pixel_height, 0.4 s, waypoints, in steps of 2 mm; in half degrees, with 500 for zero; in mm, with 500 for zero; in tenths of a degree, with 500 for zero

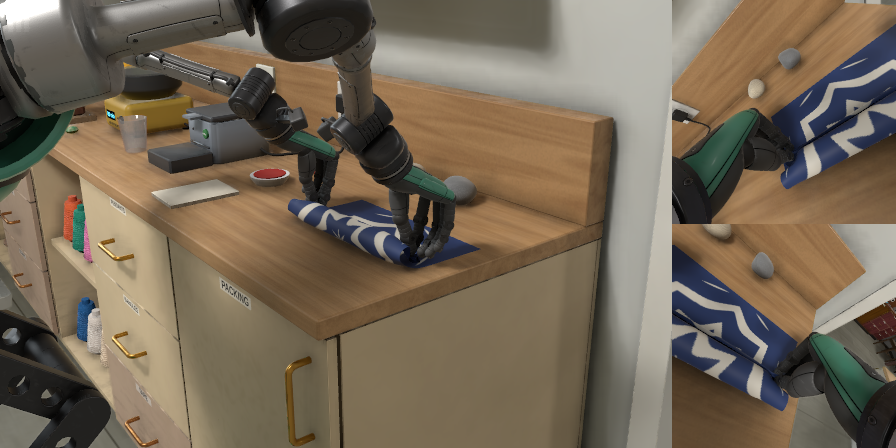R 103 407 1004, 0 100 -1, 82 1 58, 0, tips 14 39 125, 21 49 125, 3 45 125, -12 47 122, -28 49 110. L -42 406 1210, 0 100 1, -82 0 -58, 0, tips 15 -39 125, 21 -50 126, 5 -47 126, -12 -47 121, -28 -49 109. Base. Camera 1232, -1 35 94, 100 3 0

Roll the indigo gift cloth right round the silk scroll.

R416249409500500500500t505538480i497479490m503492495l500500500 L317205409500500500500t505460478i497521490m500510494r500500500l500500500 B500500500
